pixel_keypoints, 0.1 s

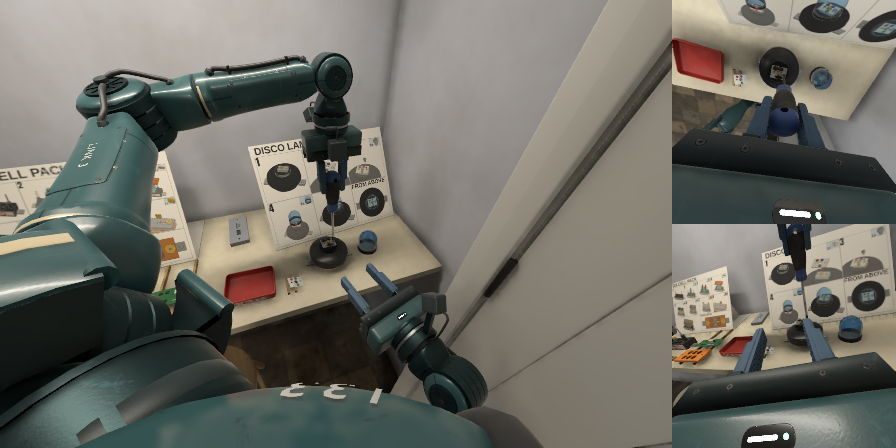R 45 103 430, -54 -54 65, 84 -34 41, 50. L -8 -86 504, 0 77 64, 95 -21 25, 33. Base. Head 33 40. Camera 495, 0 -77 -64

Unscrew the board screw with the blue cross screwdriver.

R568657500 L494363506498441504492446507 B500500500
